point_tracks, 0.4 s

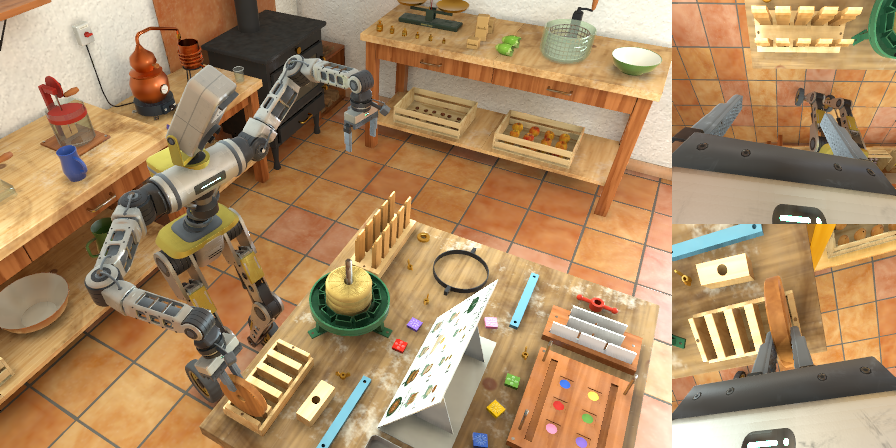R -257 404 1357, 32 81 49, -51 59 -63, 20. L 83 -277 1757, 3 75 67, -68 50 -53, 110. Base. Camera 1358, -3 -75 -67
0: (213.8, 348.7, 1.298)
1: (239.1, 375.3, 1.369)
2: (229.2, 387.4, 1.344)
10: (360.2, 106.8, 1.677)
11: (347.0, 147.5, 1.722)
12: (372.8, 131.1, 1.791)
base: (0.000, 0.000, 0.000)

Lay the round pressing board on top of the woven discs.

0: (217.5, 325.8, 1.260)
1: (245.7, 348.1, 1.340)
2: (241.3, 355.0, 1.331)
10: (360.2, 106.7, 1.677)
11: (346.9, 147.4, 1.722)
12: (372.8, 131.0, 1.792)
